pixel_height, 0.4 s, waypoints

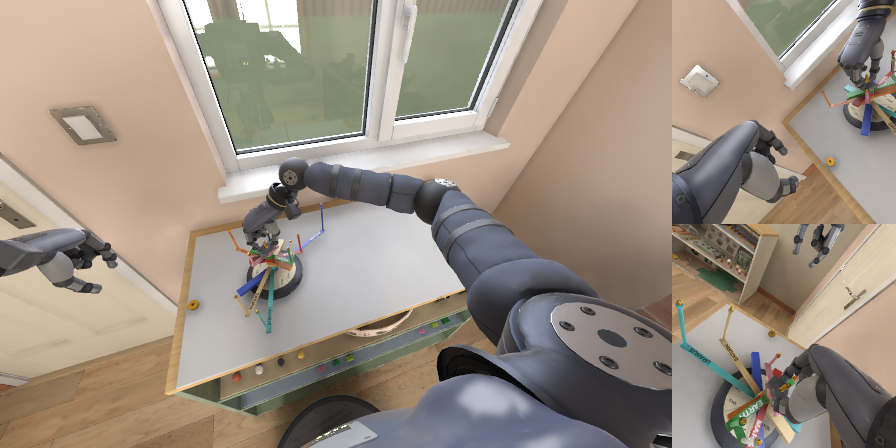R -190 475 375, 0 100 -8, -97 -2 -24, 11, tips 15 28 124, 15 63 125, 6 45 62, -10 43 56, -22 42 51. L -423 354 216, 0 100 2, 11 2 -99, 20, tips 15 -22 125, 15 -72 126, 6 -43 74, -10 -40 66, -21 -39 60. Base. Head -26 46. Camera 623, 0 72 70, 100 0 0

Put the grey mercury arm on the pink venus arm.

R264246148500500500506t500495500i500505500m500500500r500500500l500500500 L101274270500500500501t500501500i500500500m500500500r500500500l500500500 B500500500 E499500
